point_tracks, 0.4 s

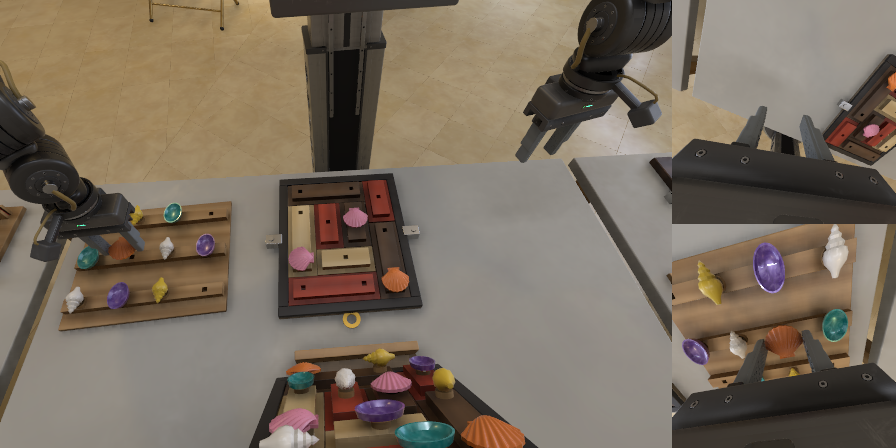R -393 40 626, 0 55 84, -99 12 -8, 49. L 341 -125 576, -1 54 84, -95 27 -18, 47. Camera 1393, 1 -54 -84
0: (79.9, 206.2, 0.525)
1: (140.2, 242.4, 0.629)
2: (100.8, 247.2, 0.623)
10: (580.7, 86.3, 0.476)
11: (520.3, 153.4, 0.570)
12: (553.8, 144.4, 0.583)

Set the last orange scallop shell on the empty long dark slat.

0: (120.6, 177.8, 0.517)
1: (170.7, 211.1, 0.631)
2: (137.8, 232.0, 0.605)
10: (580.9, 86.1, 0.476)
11: (520.4, 153.3, 0.570)
12: (553.9, 144.3, 0.583)
